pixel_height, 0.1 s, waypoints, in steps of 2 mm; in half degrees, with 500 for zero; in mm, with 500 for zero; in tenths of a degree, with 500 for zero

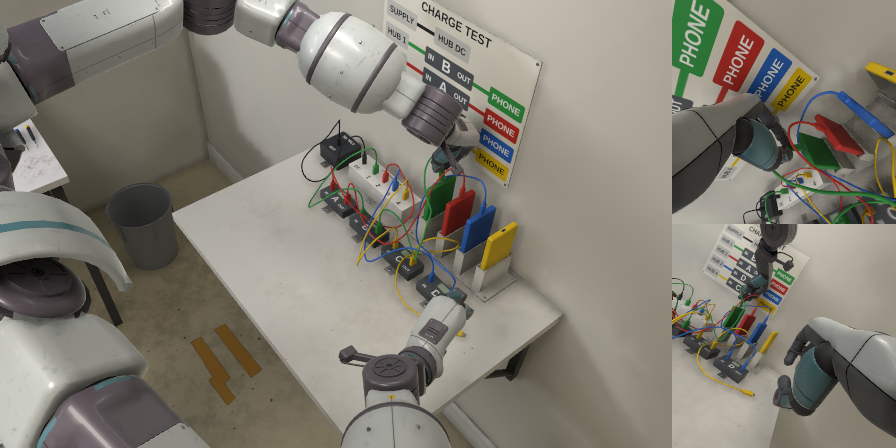R 200 931 622, 35 82 45, 52 -57 63, 10, tips 24 36 133, 26 80 135, 9 54 92. L 220 866 994, -23 93 30, -80 0 -60, 0, tips 24 -51 152, 29 -72 153, 9 -54 93. Base. Camera 1882, 0 73 69, 100 0 0

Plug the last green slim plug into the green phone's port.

R448326475500500501499t500500500i500500500m500500499 L440164506501501500500t500491497i499509497m500500500 B500500500
